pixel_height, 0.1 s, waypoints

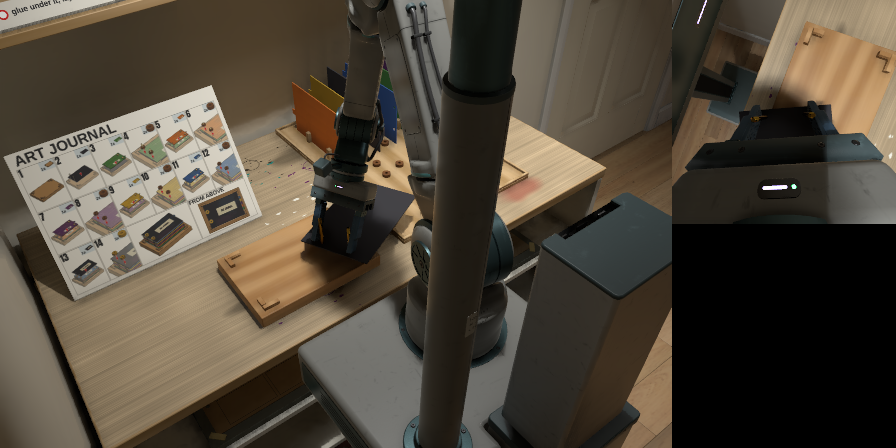R -45 764 823, -24 87 -44, -87 2 50, 66. Base. Camera 863, -4 66 75, 100 5 0

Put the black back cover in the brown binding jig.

R282254089501532501490 B500500500
